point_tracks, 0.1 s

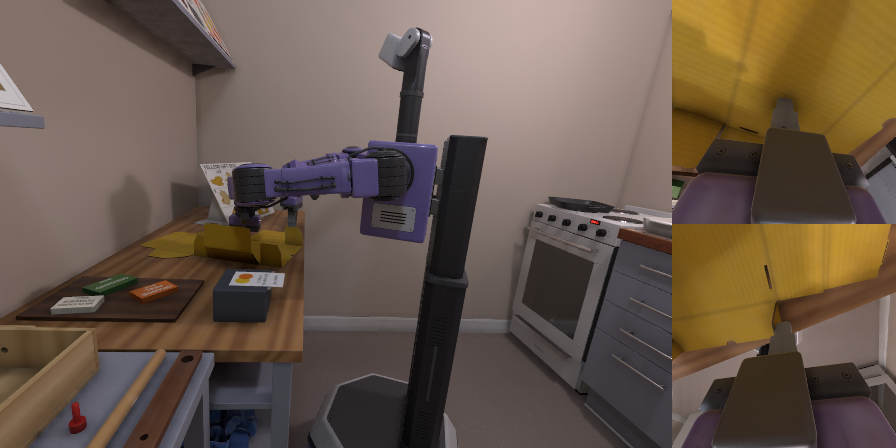R -167 12 1220, -7 97 23, 18 -22 96, 0. L -311 90 1089, -8 97 23, 99 6 10, 0. Base. Camera 377, 7 -97 -23
0: (292.3, 194.9, 1.192)
1: (290.2, 226.8, 1.211)
2: (291.8, 225.6, 1.230)
10: (244.1, 214.9, 1.062)
11: (246.6, 249.5, 1.090)
12: (240.6, 249.2, 1.088)
base: (0.000, 0.000, 0.000)

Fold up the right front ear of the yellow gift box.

0: (288.4, 200.7, 1.159)
1: (286.3, 233.4, 1.177)
2: (288.0, 232.0, 1.196)
10: (243.8, 218.8, 1.064)
11: (246.6, 253.2, 1.093)
12: (240.5, 253.0, 1.091)
